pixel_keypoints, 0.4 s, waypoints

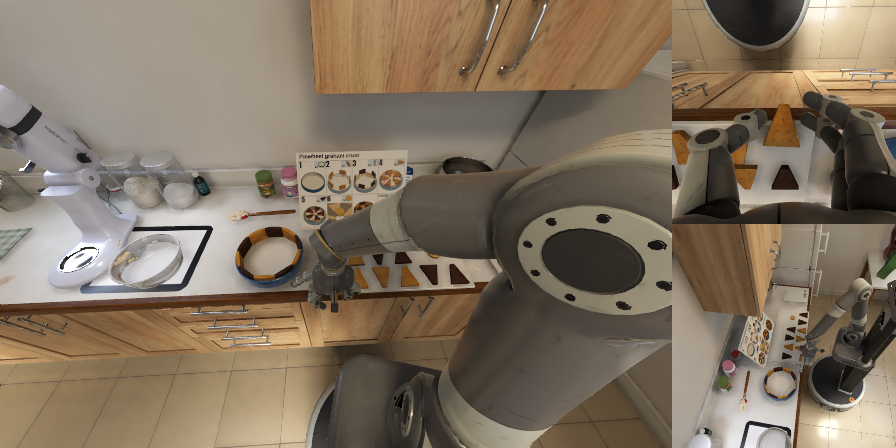R -6 221 698, 0 66 75, -100 -1 1, 45, tips 0 -36 176, 30 33 178, 0 33 178, -30 124 157. Base. Head 11 47. Camera 695, 0 -68 -73

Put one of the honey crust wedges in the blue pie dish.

R496578501505606501489605501t500508500i500492500m500492500r500500500 B500500501 E500500
